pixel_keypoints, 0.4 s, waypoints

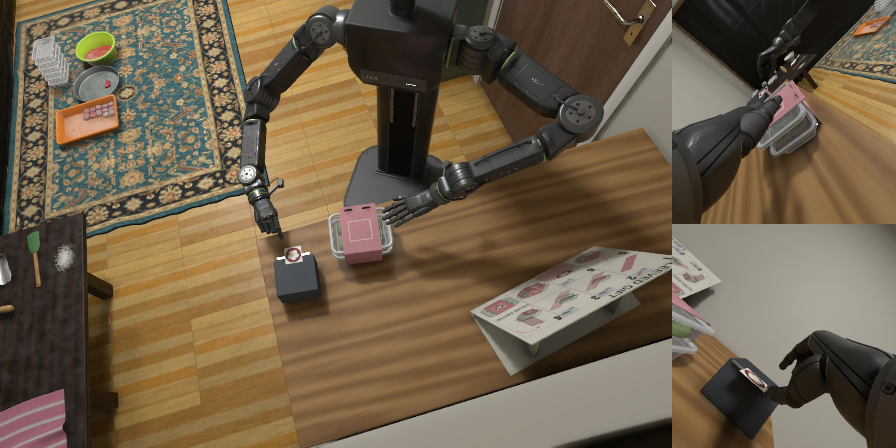R -162 33 1265, 38 90 22, 18 17 -97, 16, tips 13 20 104, 13 59 106, 5 36 63, -8 34 56, -18 33 50. L 218 -32 1256, -4 45 89, 98 -15 12, 23, tips 47 -87 62, 22 -121 81, 4 -126 89, -14 -119 86, -33 -103 71. Base. Camera 2049, -9 -42 -90

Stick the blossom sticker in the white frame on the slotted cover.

R431472515448526518448530512t500500500i500500500m500500500r500500499l501500500 L583451500582481500566485500t500500500i500500500m500498497r500498497 B500500500
